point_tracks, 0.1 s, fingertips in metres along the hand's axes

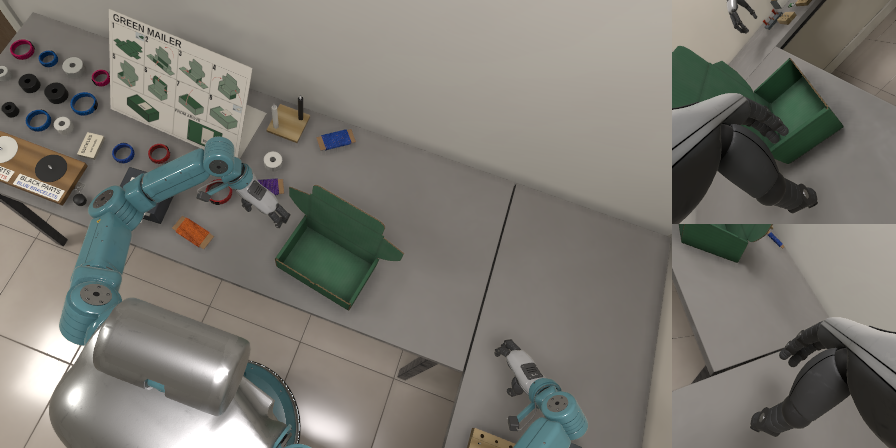R 395 343 1228, -6 36 93, -16 -92 35, 72, tips 15 3 125, 21 90 126, 4 91 125. L -182 -22 1335, -6 36 93, -90 -42 11, 72, tips 15 -3 124, 21 -90 126, 4 -90 125. Base. Camera 1381, 5 -36 -93
0: (525.1, 364.7, 1.116)
1: (510.3, 391.1, 1.212)
2: (499.5, 350.5, 1.244)
3 thumb: (0.015, 0.003, 0.125)
4 index: (0.021, 0.090, 0.126)
5 middle: (0.004, 0.091, 0.125)
10: (259.2, 194.9, 1.223)
11: (246.9, 206.7, 1.340)
12: (279.1, 222.0, 1.330)
13 thumb: (0.015, -0.003, 0.124)
14 index: (0.021, -0.090, 0.126)
15 middle: (0.004, -0.090, 0.125)
base: (0.000, 0.000, 0.000)

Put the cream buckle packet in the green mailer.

0: (525.0, 364.7, 1.116)
1: (510.4, 391.1, 1.212)
2: (499.5, 350.5, 1.244)
10: (259.2, 194.9, 1.223)
11: (246.8, 206.7, 1.340)
12: (279.2, 222.1, 1.330)
base: (0.002, 0.001, 0.003)
